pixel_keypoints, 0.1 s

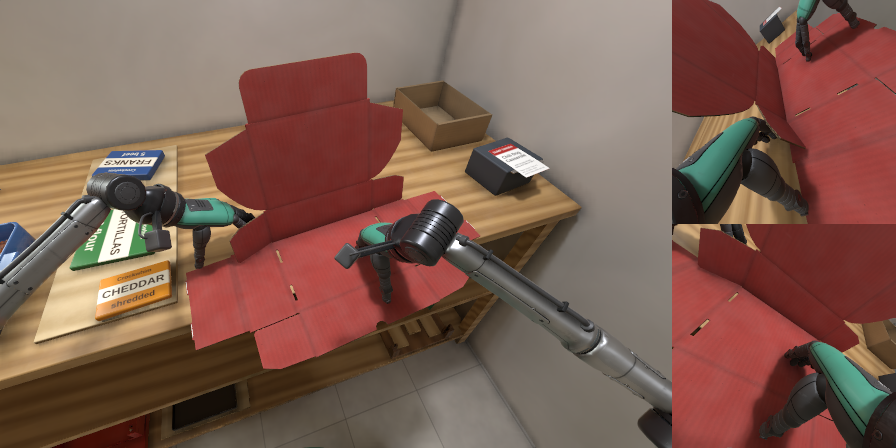R 70 89 563, 1 73 68, -31 -65 70, 96, tips 15 -12 123, 21 106 124, 4 100 125, -12 107 122, -28 104 102. L -215 50 598, 0 68 73, -80 44 -41, 96, tips 15 12 123, 21 -106 124, 4 -107 125, -13 -107 122, -28 -104 102. Base. Head 3 43. Camera 1344, 0 -68 -73

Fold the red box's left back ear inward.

R541509528549614512527551513t500500500i500500500m501480502r500500500l500500500 L391476487379565486432521492t500500500i500500500m500500500 B500500500
